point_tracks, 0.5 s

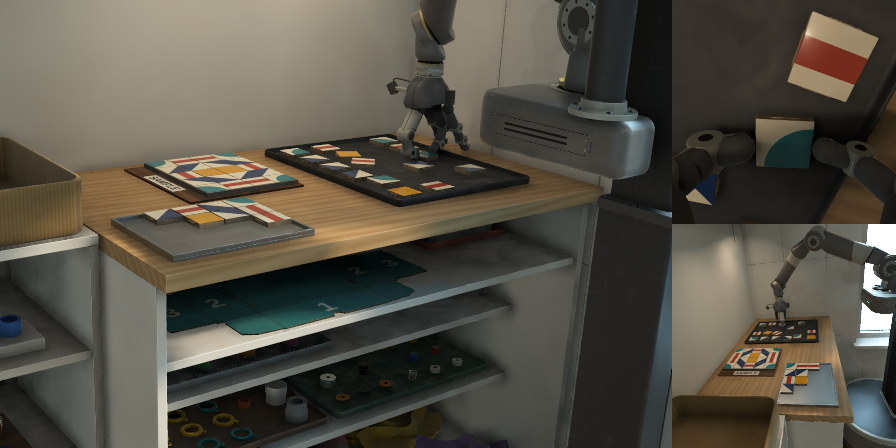R 192 -151 2126, -5 95 29, 63 -20 75, 48, tips 0 -37 158, 30 125 157, 0 35 161, -30 123 159. Base. Camera 498, 4 -95 -30
0: (426.5, 100.1, 2.091)
1: (413.5, 156.6, 2.101)
2: (431.0, 152.1, 2.152)
3: (0.000, -0.037, 0.158)
4: (0.030, 0.125, 0.157)
5: (0.000, 0.035, 0.161)
6: (-0.030, 0.123, 0.159)
base: (0.000, 0.000, 0.000)

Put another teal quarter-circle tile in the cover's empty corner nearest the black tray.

0: (426.5, 99.9, 2.091)
1: (416.1, 155.8, 2.108)
2: (428.4, 152.5, 2.144)
3: (0.000, -0.034, 0.157)
4: (0.030, 0.121, 0.161)
5: (0.000, 0.026, 0.158)
